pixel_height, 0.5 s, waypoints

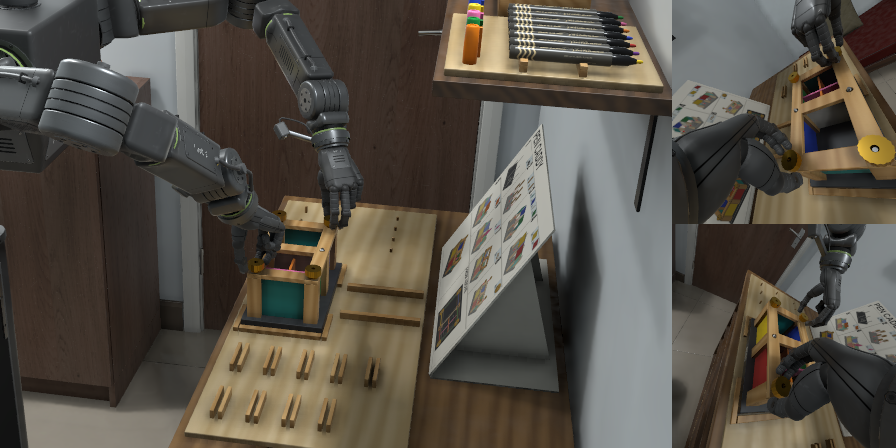R -99 749 1382, -2 100 -1, 64 2 77, 31, tips 11 17 104, 20 60 105, 5 62 105, -8 34 50, -18 34 45. L 23 748 1546, 0 100 2, -36 -2 93, 32, tips 13 -17 105, 20 -61 105, 6 -62 105, -8 -34 53, -18 -33 48. Base. Camera 868, 2 44 90, 100 -4 0

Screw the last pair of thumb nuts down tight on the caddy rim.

R255259122501447499501t501500500i500501500m500501500r500500504l500500503 L330216121499449500499t500500500i500500500m500500501r500500502l500500502 B500500500
